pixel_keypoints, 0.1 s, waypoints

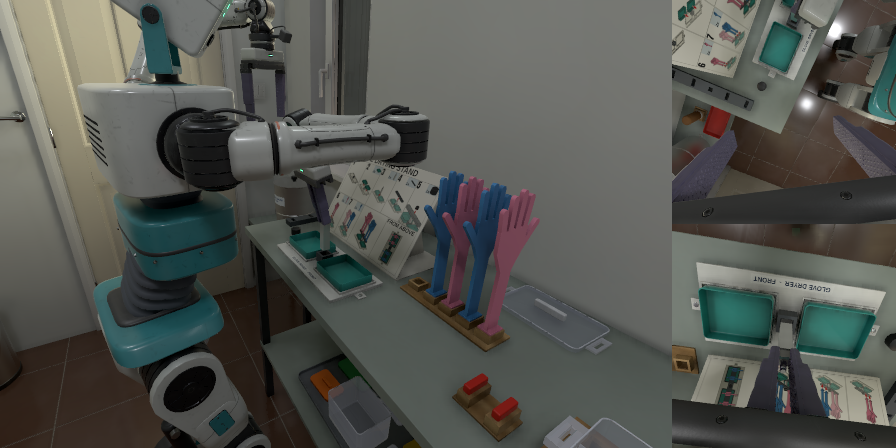R -33 -16 930, 21 84 50, -51 -35 79, 13. L -198 -313 980, -2 92 39, -45 34 -82, 128. Base. Camera 497, 2 -92 -39

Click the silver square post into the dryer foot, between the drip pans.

R477438508489499513485495502 L428267501413339501445333500
